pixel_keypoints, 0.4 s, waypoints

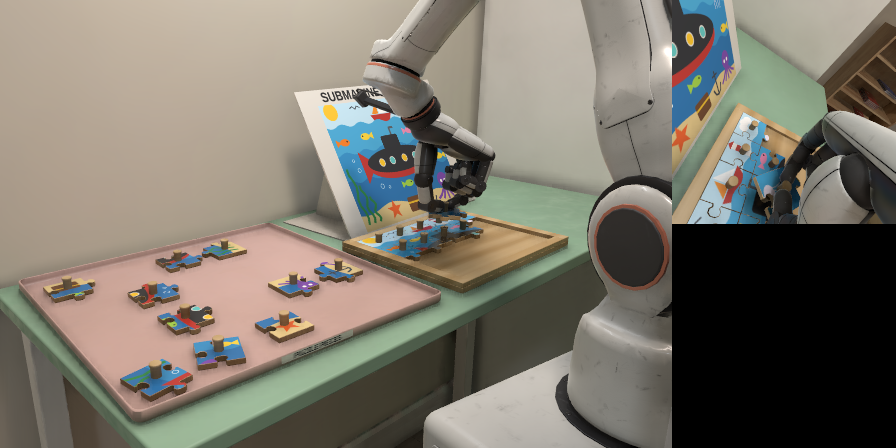R 197 -19 1103, 2 95 30, 85 -17 50, 0, tips 24 51 154, 26 80 156, 9 64 89, -14 61 79, -31 59 72. Base. Camera 374, -1 -95 -30

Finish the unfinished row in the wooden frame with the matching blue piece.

R637380548628476550642475542t502505499i500496498m500500500r500500500l501500501
